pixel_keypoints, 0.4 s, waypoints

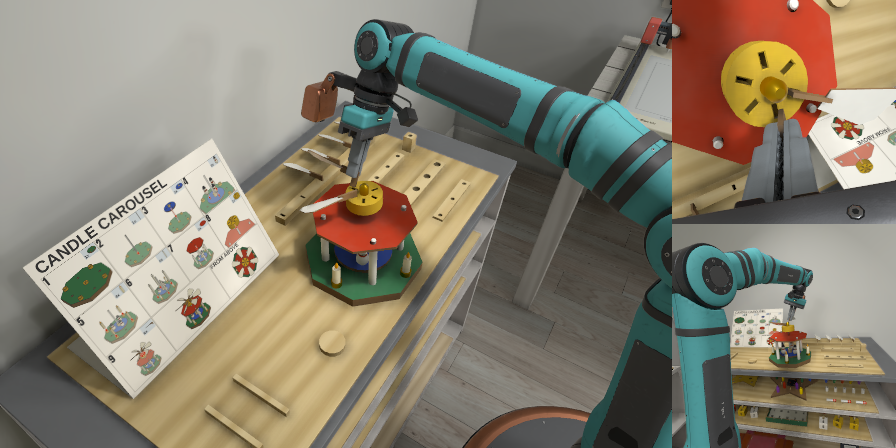R 34 -102 961, -22 87 44, -52 28 -81, 3. Base. Camera 834, 0 -72 -70

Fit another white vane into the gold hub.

R534327501520418499515420504
